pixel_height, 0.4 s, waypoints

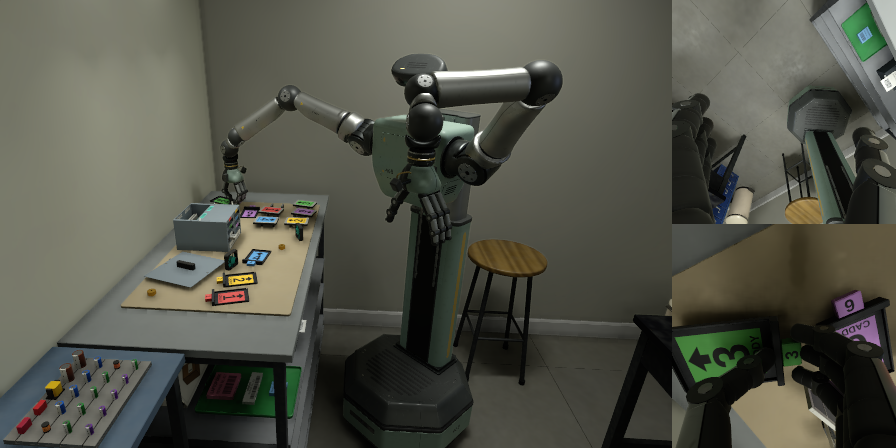R -440 666 1854, 2 100 -1, 93 -2 -37, 21, tips 0 -17 143, 23 15 144, 0 23 147, -23 14 144. L 187 388 927, 0 100 0, -66 0 75, 126, tips 0 76 145, 23 -74 147, 0 -74 147, -23 -74 147. Base. Camera 718, 1 39 92, 100 -2 0

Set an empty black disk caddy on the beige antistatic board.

R234178152500488500485t500507498i500499500m500486496r500499500 L414225330500500500500 B500500500
